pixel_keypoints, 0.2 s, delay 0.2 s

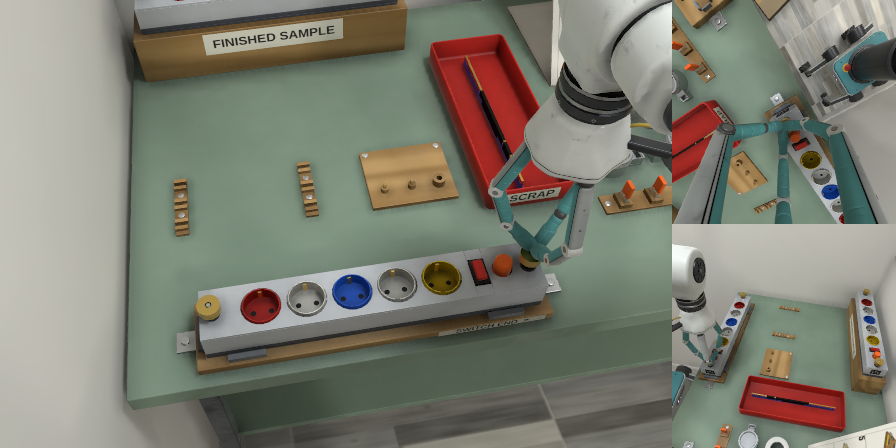R 206 22 676, 2 59 81, -78 51 -35, 0, tips 0 -8 198, 5 1 197, -4 1 197. Camera 645, -2 -59 -80

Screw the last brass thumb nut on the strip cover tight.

R726422501706538492686532508t500506498i495499498m505499498
